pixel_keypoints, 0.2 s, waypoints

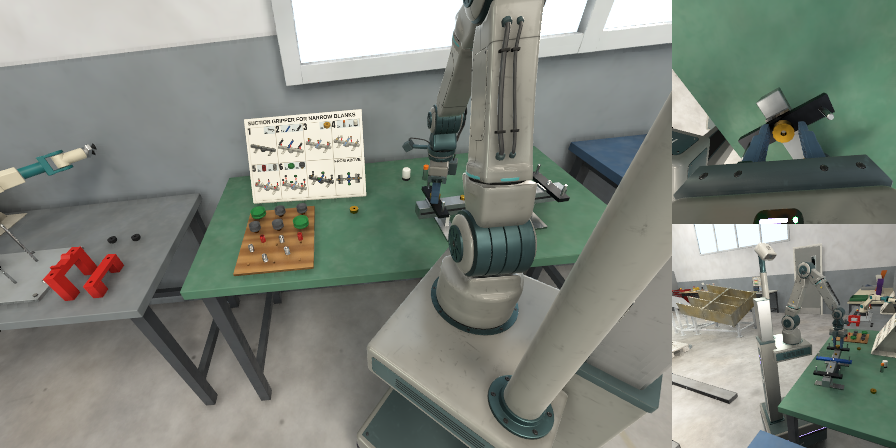R 288 -85 907, 9 77 63, 32 -63 71, 40. Base. Camera 1451, -9 -77 -63

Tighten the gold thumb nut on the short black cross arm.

R602399500602464498594446502
